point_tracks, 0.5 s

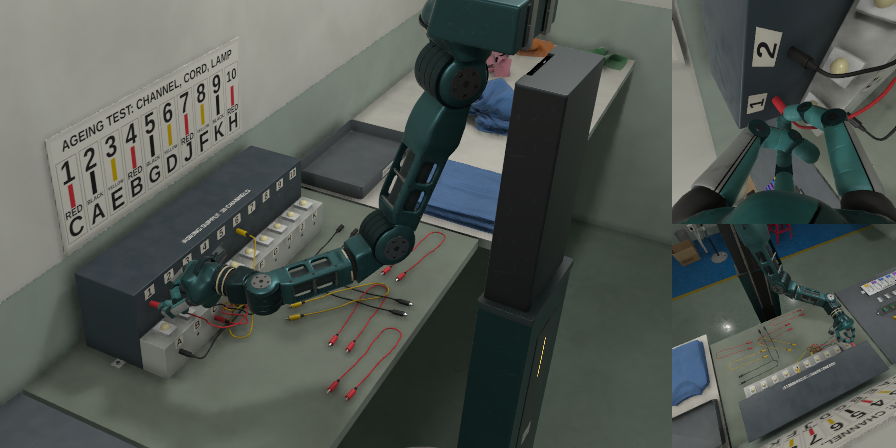R -348 161 1734, -77 40 49, 45 89 -1, 14, tips 0 29 106, 7 4 148, -7 4 148. Base. Camera 2009, 3 -84 -53
0: (205.0, 280.9, 1.675)
1: (160.0, 294.8, 1.734)
2: (167.5, 309.9, 1.734)
3: (0.000, 0.029, 0.106)
4: (0.007, 0.004, 0.148)
5: (-0.007, 0.004, 0.148)
base: (0.000, 0.000, 0.000)

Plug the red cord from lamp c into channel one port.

0: (205.8, 280.8, 1.674)
1: (159.7, 292.5, 1.734)
2: (169.5, 312.0, 1.733)
3: (0.000, 0.029, 0.104)
4: (0.015, 0.009, 0.147)
5: (-0.015, 0.009, 0.147)
base: (0.000, 0.000, 0.001)
